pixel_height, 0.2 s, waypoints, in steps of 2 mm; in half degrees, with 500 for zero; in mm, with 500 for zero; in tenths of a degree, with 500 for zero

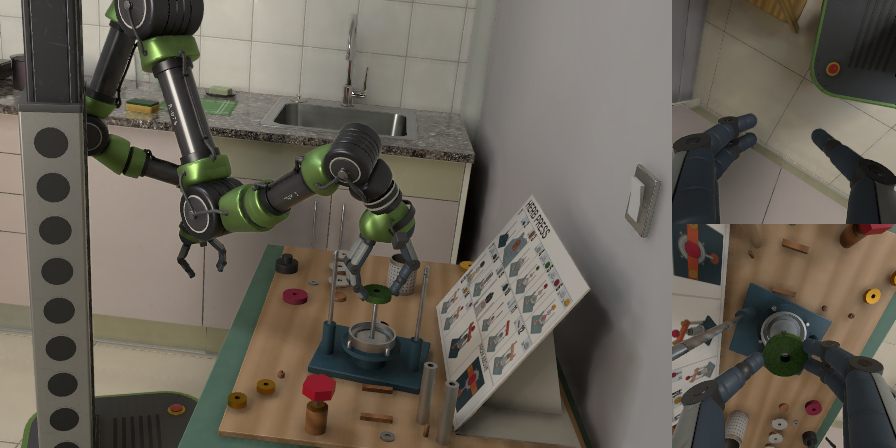R 116 519 1101, -2 100 0, -96 -2 -28, 41, tips 0 -30 145, 12 28 147, -12 28 147. L -281 859 1853, 23 97 8, -92 25 -30, 59, tips 0 39 145, 12 -37 146, -12 -37 146. Base. Camera 1500, 3 35 94, 100 -9 0

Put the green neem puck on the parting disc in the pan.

R377288490500500499485t500509498i500493499m500492498 L205268320500500500501t500500500i500500500m500500500 B500500500
